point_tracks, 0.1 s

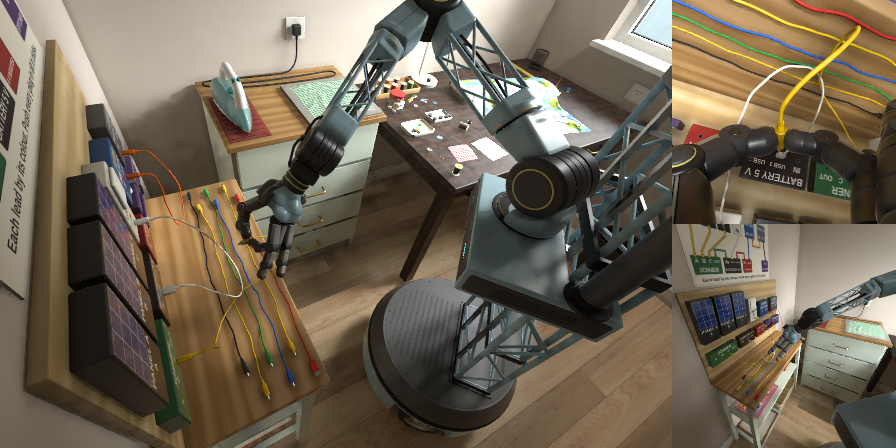R -211 42 794, -63 72 28, 65 69 -31, 4, tips 0 -18 158, 30 104 173, 0 10 160, -30 94 177. Base. Camera 1519, 10 -66 -75
0: (276.7, 203.9, 0.761)
1: (244.9, 237.0, 0.798)
2: (250.6, 244.1, 0.790)
3: (0.000, -0.018, 0.158)
4: (0.030, 0.104, 0.173)
5: (0.000, 0.010, 0.160)
6: (-0.030, 0.094, 0.177)
base: (0.000, 0.000, 0.000)

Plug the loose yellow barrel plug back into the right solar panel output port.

0: (275.0, 202.8, 0.704)
1: (239.2, 232.8, 0.749)
2: (243.8, 239.8, 0.745)
3: (0.000, -0.005, 0.151)
4: (0.030, 0.108, 0.170)
5: (0.000, -0.010, 0.147)
6: (-0.030, 0.095, 0.177)
